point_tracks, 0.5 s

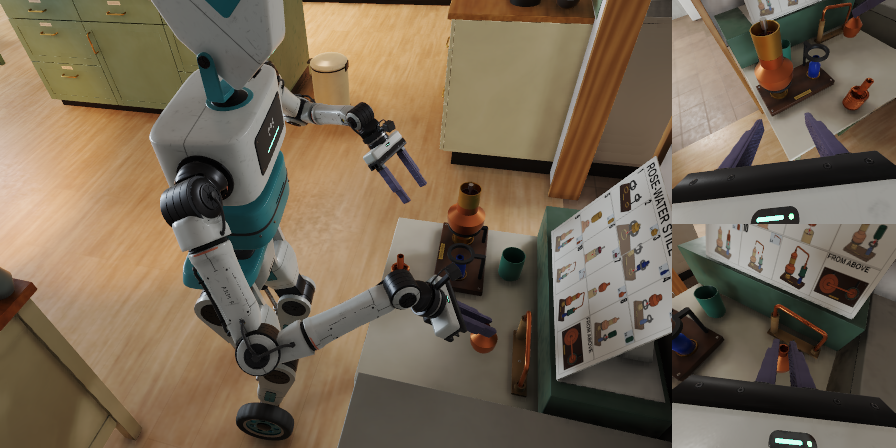R 331 225 1063, 79 38 48, 11 69 -72, 17. L 222 -96 1381, 60 78 16, -62 58 -52, 76. Base. Camera 1050, -8 -71 -70
0: (448.7, 309.2, 1.005)
1: (482.8, 318.3, 1.077)
2: (488.4, 332.6, 1.050)
10: (388.2, 155.5, 1.362)
11: (403.3, 198.8, 1.356)
12: (421.4, 180.3, 1.407)
base: (0.000, 0.000, 0.000)

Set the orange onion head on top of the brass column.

0: (449.8, 254.1, 1.009)
1: (482.1, 265.7, 1.083)
2: (486.2, 272.3, 1.069)
10: (388.1, 155.4, 1.362)
11: (403.2, 198.7, 1.356)
12: (421.3, 180.2, 1.407)
